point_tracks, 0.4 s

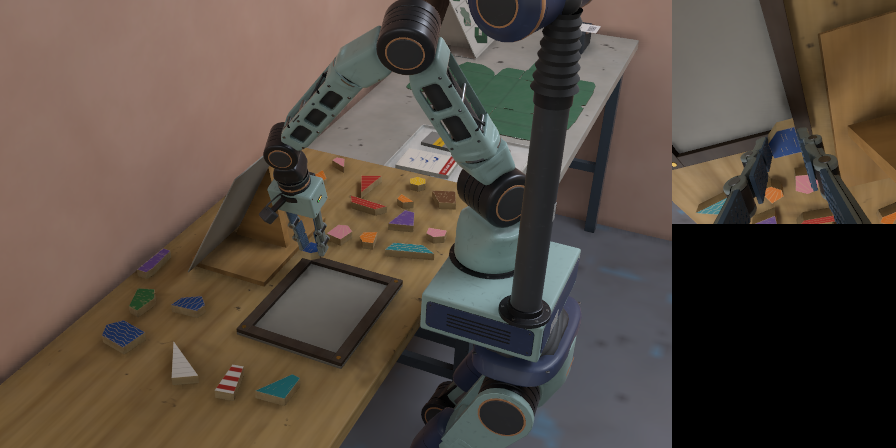R -49 39 1820, 17 65 74, -89 -23 40, 32. Base. Camera 1086, -1 -84 -54
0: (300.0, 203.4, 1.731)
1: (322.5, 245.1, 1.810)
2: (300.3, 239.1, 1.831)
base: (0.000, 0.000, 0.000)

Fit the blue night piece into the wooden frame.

0: (298.5, 205.6, 1.730)
1: (319.6, 247.1, 1.809)
2: (299.8, 241.7, 1.828)
